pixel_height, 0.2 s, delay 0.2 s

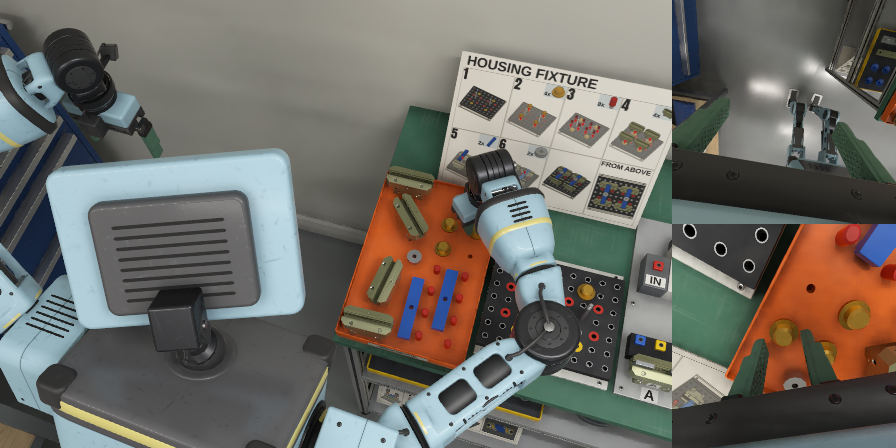R 189 1236 612, 0 100 1, -91 1 -42, 36. L -438 933 644, 0 100 0, 94 0 -35, 110. Base. Camera 1294, -7 89 45, 100 8 0

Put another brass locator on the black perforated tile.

R476226043500500500499 L125141361 B500500500
